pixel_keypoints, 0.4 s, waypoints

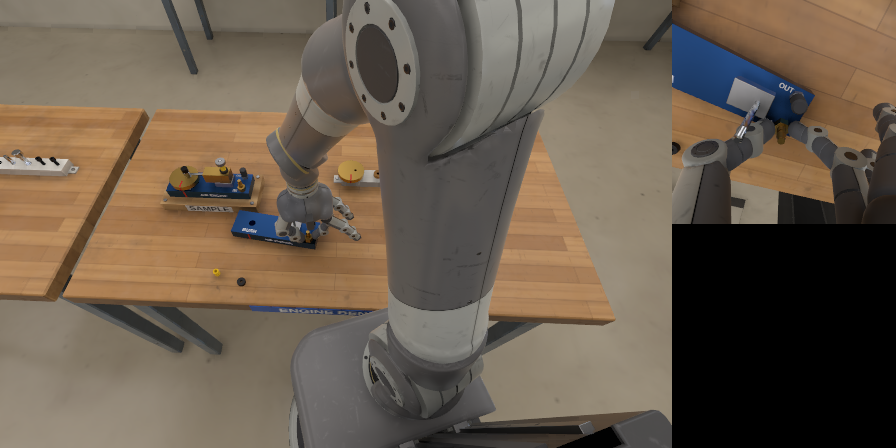R -63 23 779, 0 54 84, 97 -19 12, 14, tips 0 -23 175, 30 105 171, 0 15 178, -30 107 170. Base. Camera 720, 0 -53 -85

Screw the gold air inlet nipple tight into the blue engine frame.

R467462478462510481482505481t500497500i500505496m500508500r500505497
